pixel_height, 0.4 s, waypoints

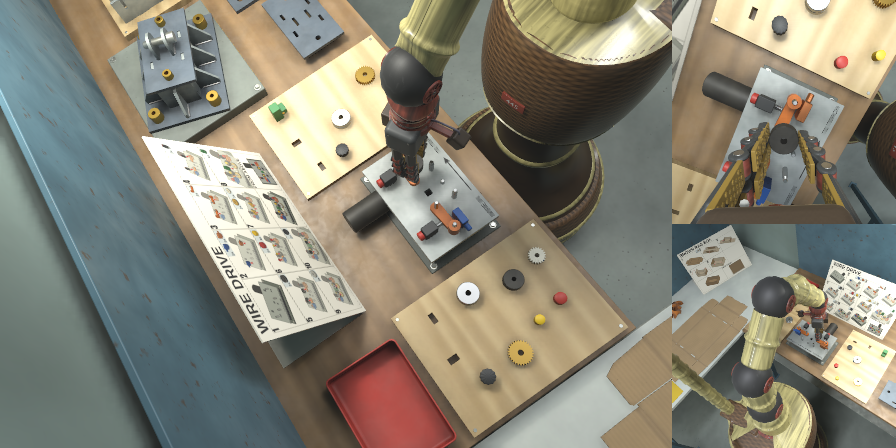R 5 886 407, -1 100 1, 50 -1 87, 36. Camera 1007, -15 94 31, 99 15 0

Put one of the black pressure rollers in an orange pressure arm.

R413166110499499500492
